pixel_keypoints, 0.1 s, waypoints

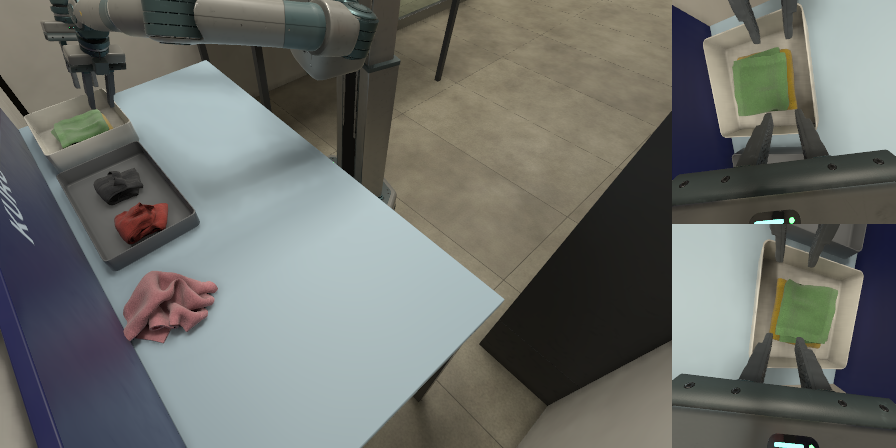R -760 -428 1135, -6 85 52, -73 32 -60, 37. L -672 -347 1070, -35 58 73, 73 -32 61, 37. Base. Camera 765, 0 -62 -79

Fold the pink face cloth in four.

R240224501261288500240290500 L265271466281327468259333465 B499500500
